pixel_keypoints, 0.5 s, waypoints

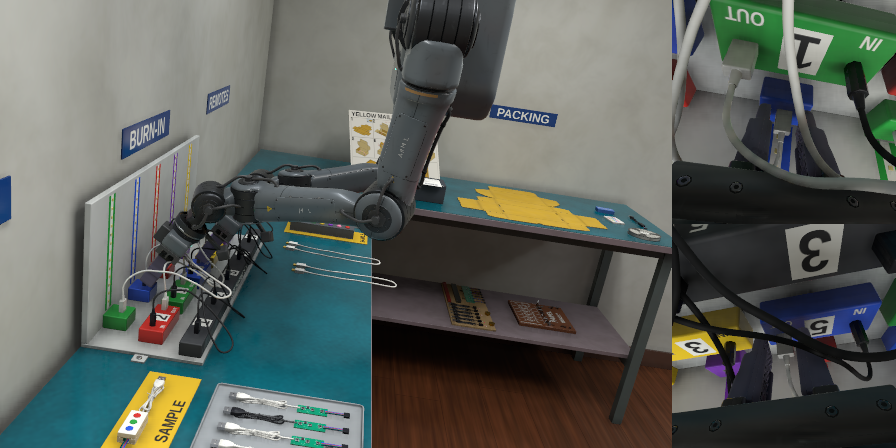R -303 68 1493, -63 73 26, -5 29 -95, 27. L -383 107 1335, -63 73 26, -5 30 -95, 27. Base. Camera 605, 14 -94 -30

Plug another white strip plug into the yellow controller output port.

R433455498391491489389501489 L393475491343525485350515486 B500500500
